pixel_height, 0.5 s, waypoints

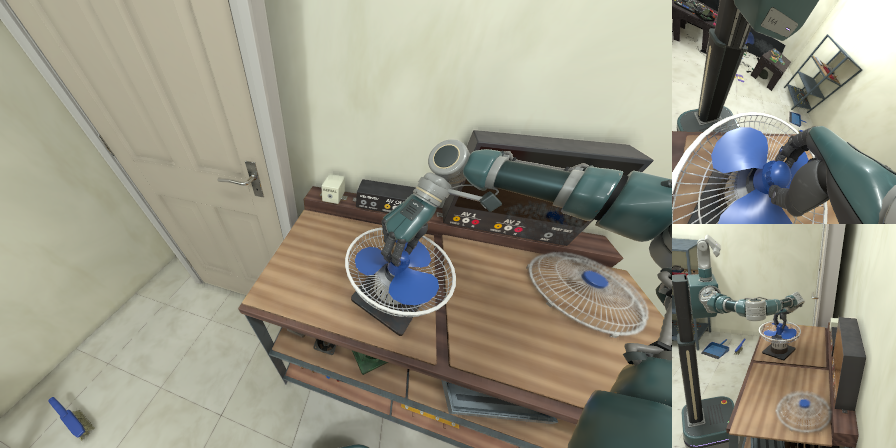R 149 402 337, 0 100 0, -82 0 -57, 28, tips 15 23 124, 24 66 125, 6 66 125, -10 41 59, -21 40 54. Base. Camera 593, 0 67 74, 100 0 0

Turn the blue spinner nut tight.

R399253191499611501485t501512498i499496499m499494498r500501497l500501497 B500500500
